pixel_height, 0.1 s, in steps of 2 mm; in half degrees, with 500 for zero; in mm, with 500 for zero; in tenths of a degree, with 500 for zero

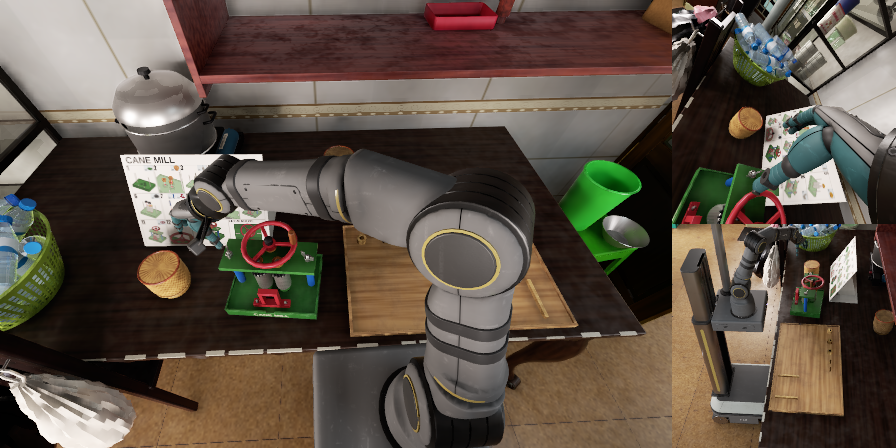R -265 463 334, -7 100 4, -89 -9 44, 80, tips 13 -7 104, 18 86 105, 3 85 105. Base. Camera 1543, 0 79 61, 100 0 0

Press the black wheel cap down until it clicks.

R191235544500500500499t500500500i500500500m500499500 B500500500
